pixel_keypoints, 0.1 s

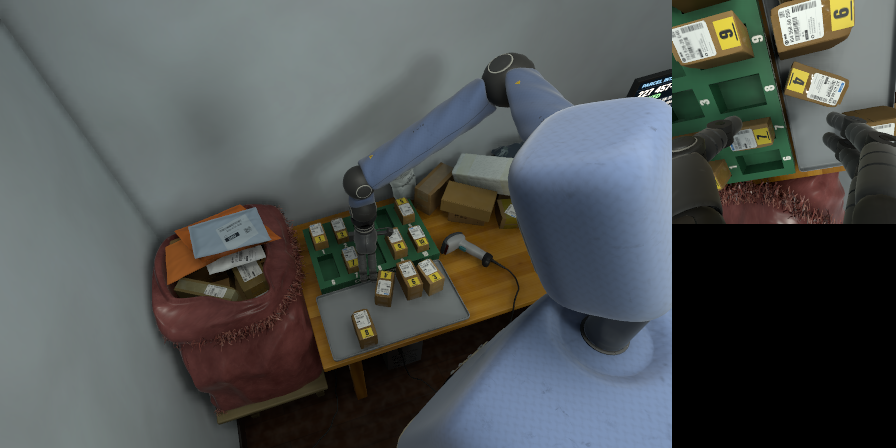R 103 121 1383, 11 62 77, 1 78 -63, 111, tips 0 -67 177, 15 66 178, -15 66 178. Base. Camera 2034, -11 -63 -77

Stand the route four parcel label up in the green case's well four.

R540537486543542488539597484t500499500i500500500m500500500 B500500500
